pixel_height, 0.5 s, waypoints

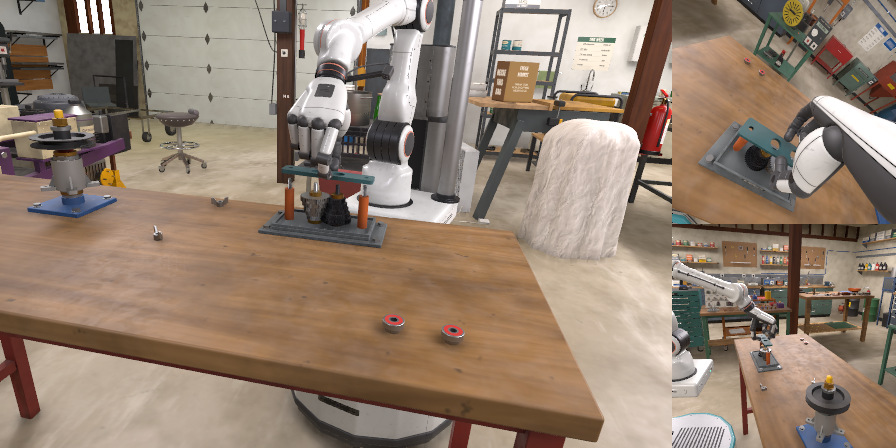R -4 219 852, 0 100 0, -20 0 -98, 18, tips 24 39 155, 24 94 156, 9 64 89, -14 61 80, -31 60 72. Base. Camera 334, 2 35 94, 100 -5 0

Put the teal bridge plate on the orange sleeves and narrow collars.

R327179109501498497485t502522491i503480491m500500500r500500500l501500500 B500500500
